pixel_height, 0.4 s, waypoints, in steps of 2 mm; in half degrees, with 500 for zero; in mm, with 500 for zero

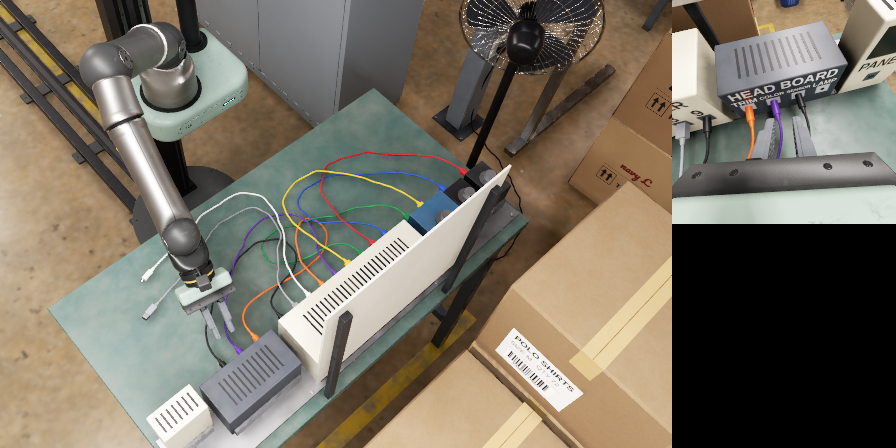R -142 1339 521, 37 71 -60, -85 0 -53, 22. Camera 2336, 6 86 51, 100 -7 0

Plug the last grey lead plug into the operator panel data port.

R189307501494549498500
